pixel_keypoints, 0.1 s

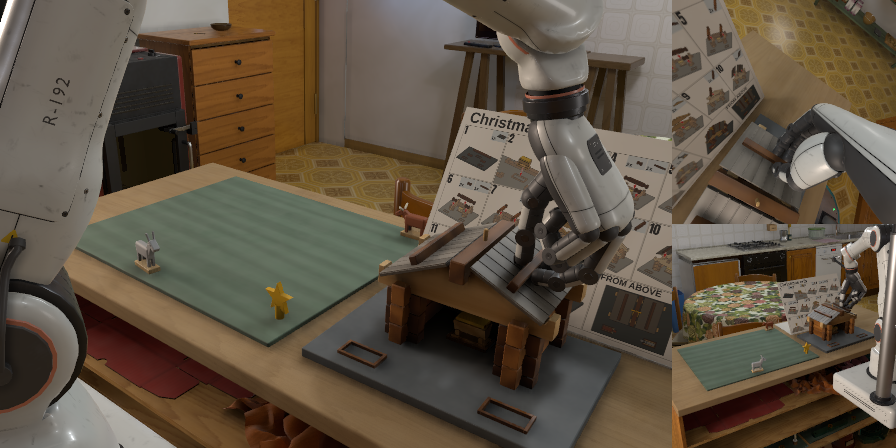R 246 46 773, -30 70 64, 73 60 -32, 8, tips 21 51 176, 34 80 178, 9 80 178, -15 60 80, -31 60 72. Base. Camera 502, 1 -92 -39

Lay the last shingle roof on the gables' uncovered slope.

R753448497691548496705563499t501509498i499495498m499496499r500500500l501500500 B500500500
